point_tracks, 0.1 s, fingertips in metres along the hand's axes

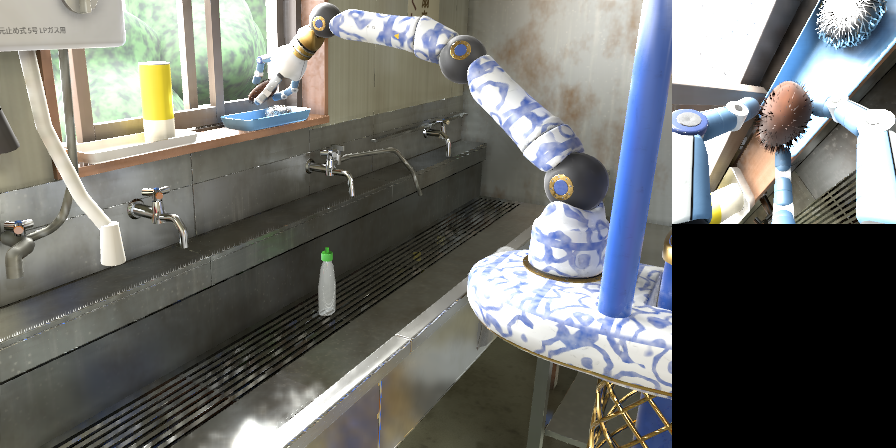R -176 -328 1534, -61 50 61, 55 83 -12, 58, tips 0 -34 146, 30 16 146, -37 20 146. Camera 716, 0 -95 -31
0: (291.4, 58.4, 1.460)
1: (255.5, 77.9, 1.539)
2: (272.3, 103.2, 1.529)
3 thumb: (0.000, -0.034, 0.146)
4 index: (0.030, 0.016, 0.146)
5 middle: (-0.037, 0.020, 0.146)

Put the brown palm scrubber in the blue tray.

0: (289.9, 59.3, 1.463)
1: (255.6, 80.3, 1.542)
2: (269.0, 100.9, 1.534)
3 thumb: (0.000, -0.027, 0.144)
4 index: (0.022, 0.012, 0.144)
5 middle: (-0.026, 0.013, 0.144)
